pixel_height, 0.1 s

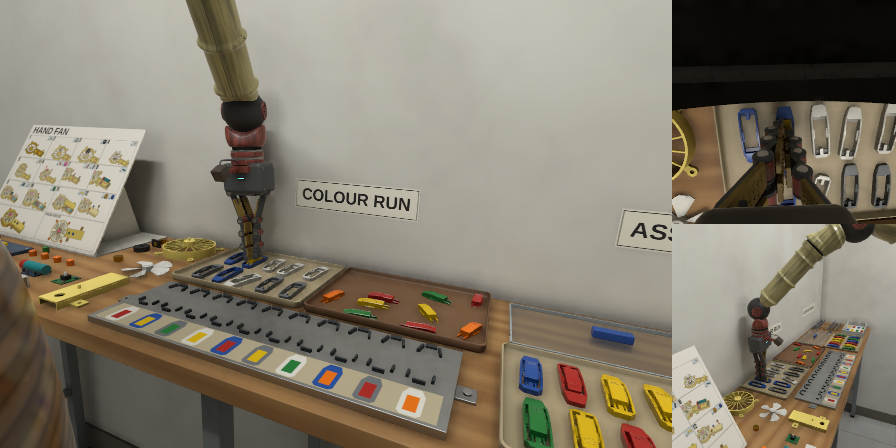R -160 235 756, 7 100 -2, 92 -7 -38, 0. Base. Camera 267, 1 22 98, 100 -4 0

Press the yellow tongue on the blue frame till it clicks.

R252261009498500500504 B500500500
